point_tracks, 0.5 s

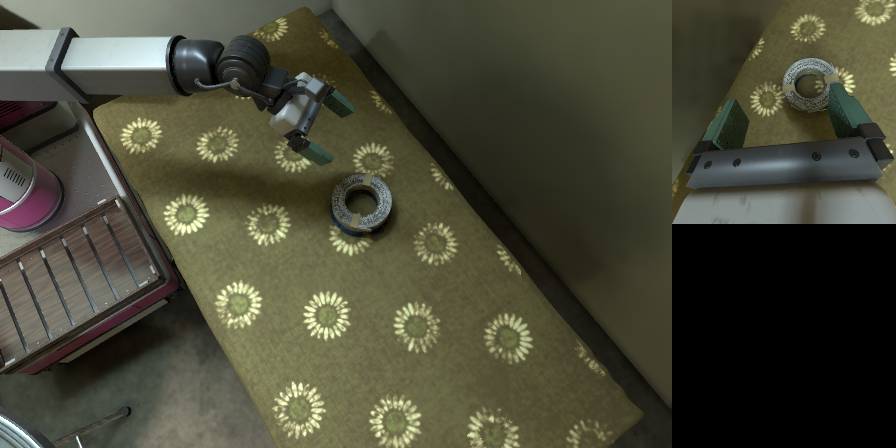R -5 -159 739, 76 47 45, -36 88 -31, 94. Camera 1571, 1 -33 -94
0: (276.0, 90.5, 0.684)
1: (343.6, 106.7, 0.756)
2: (320.2, 159.6, 0.721)

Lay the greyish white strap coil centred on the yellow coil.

0: (274.4, 88.9, 0.683)
1: (342.3, 105.2, 0.755)
2: (318.8, 158.1, 0.719)
